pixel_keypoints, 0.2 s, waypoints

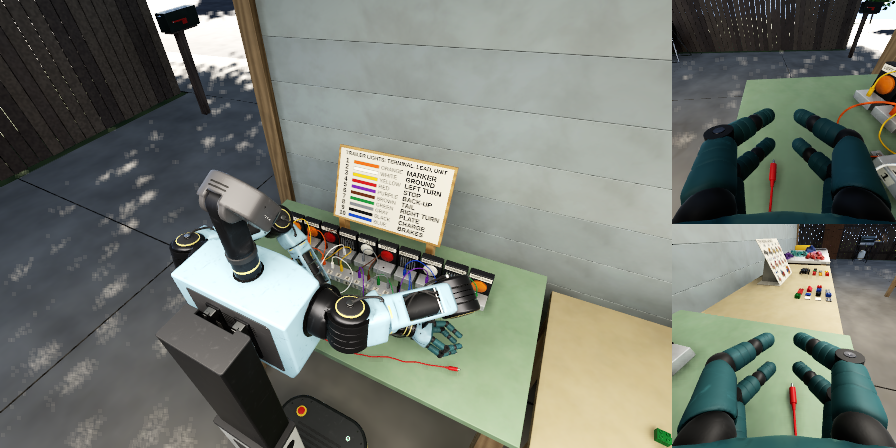R 364 364 1081, 94 33 -3, -25 66 -71, 19, tips 19 -17 131, 19 18 131, -19 17 131, -19 -17 131. L -187 222 1315, -73 -10 68, 60 -57 56, 19, tips 19 18 131, 19 -17 131, -19 -18 131, -19 17 131. Base. Camera 1154, -9 -75 -66

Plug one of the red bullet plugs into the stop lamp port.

R580658503617667506617688500t500500500i500500500m500500500r500500500 L471600503454582505445595500i500499500m500500500r500500500 B500500500
